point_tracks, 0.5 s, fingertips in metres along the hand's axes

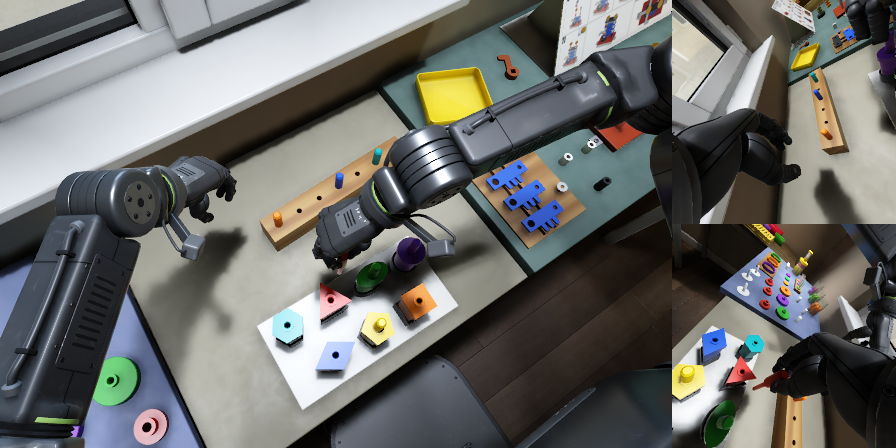R 11 45 586, 0 38 93, -95 28 -11, 8, tips 12 30 106, 21 50 106, 5 50 105, -8 35 50, -18 35 45. L -173 -28 601, -5 37 93, -46 82 -35, 26, tips 12 -20 105, 20 -59 105, 5 -59 106, -8 -34 55, -18 -32 50. Base. Camera 1535, 5 -37 -93
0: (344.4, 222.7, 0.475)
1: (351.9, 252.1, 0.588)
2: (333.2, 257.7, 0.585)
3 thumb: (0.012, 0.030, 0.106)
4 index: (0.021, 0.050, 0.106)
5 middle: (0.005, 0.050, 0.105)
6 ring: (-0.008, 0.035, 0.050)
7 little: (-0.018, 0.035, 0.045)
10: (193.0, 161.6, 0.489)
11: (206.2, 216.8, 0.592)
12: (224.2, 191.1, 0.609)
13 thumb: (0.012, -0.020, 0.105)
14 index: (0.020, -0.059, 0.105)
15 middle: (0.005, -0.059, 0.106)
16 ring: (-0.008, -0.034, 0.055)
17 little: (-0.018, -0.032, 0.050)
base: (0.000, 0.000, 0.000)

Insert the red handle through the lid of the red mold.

0: (333.8, 255.6, 0.475)
1: (340.7, 279.5, 0.588)
2: (327.2, 283.6, 0.585)
3 thumb: (0.015, 0.040, 0.103)
4 index: (0.019, 0.043, 0.104)
5 middle: (0.005, 0.046, 0.104)
7 little: (-0.017, 0.034, 0.046)
10: (193.2, 161.5, 0.489)
11: (206.4, 216.6, 0.592)
12: (224.3, 191.0, 0.609)
13 thumb: (0.013, -0.019, 0.105)
17 little: (-0.017, -0.032, 0.049)
